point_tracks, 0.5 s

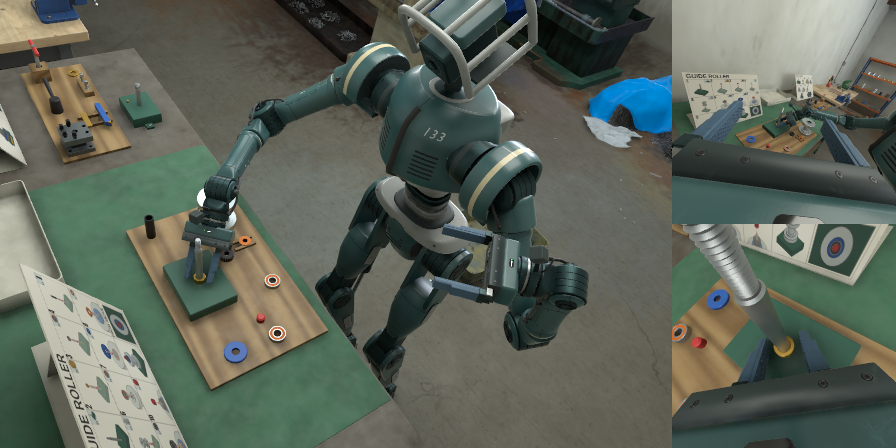R -321 121 1260, -23 97 -4, -97 -23 1, 42. L 188 55 923, -96 -24 12, 26 -72 64, 110. Base. Camera 1095, 15 -68 -72
0: (210.6, 224.8, 1.265)
1: (211.2, 277.6, 1.260)
2: (185.4, 271.4, 1.261)
10: (514.0, 272.5, 0.908)
11: (448.8, 227.5, 0.965)
12: (438.9, 284.8, 0.881)
base: (0.000, 0.000, 0.000)

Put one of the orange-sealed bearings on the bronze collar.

0: (225.9, 202.6, 1.273)
1: (228.0, 254.8, 1.270)
2: (202.1, 249.4, 1.268)
10: (514.1, 272.5, 0.908)
11: (448.8, 227.4, 0.965)
12: (439.0, 284.8, 0.881)
